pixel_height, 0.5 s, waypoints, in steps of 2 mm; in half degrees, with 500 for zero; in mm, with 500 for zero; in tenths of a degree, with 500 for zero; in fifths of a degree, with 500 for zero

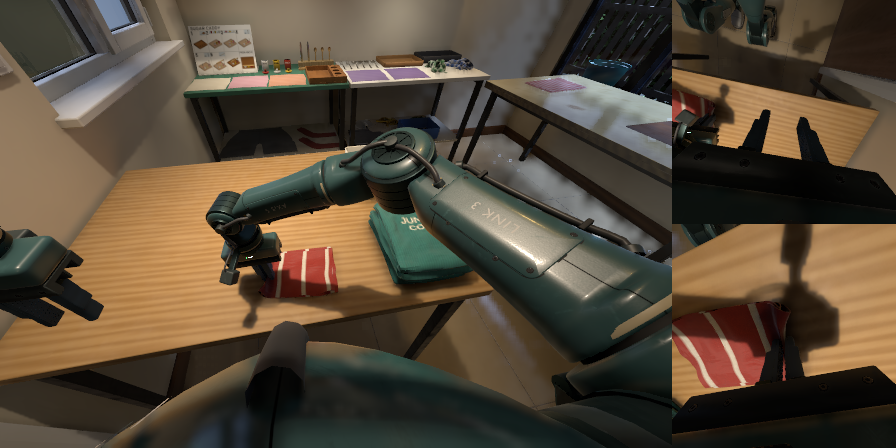R -164 501 315, 11 99 2, -99 12 -12, 6. L -347 307 135, 0 100 0, -99 0 -16, 38. Base. Head -10 46. Camera 1316, 0 72 69, 100 0 0

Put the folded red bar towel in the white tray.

R266270413500500500494 L070311504
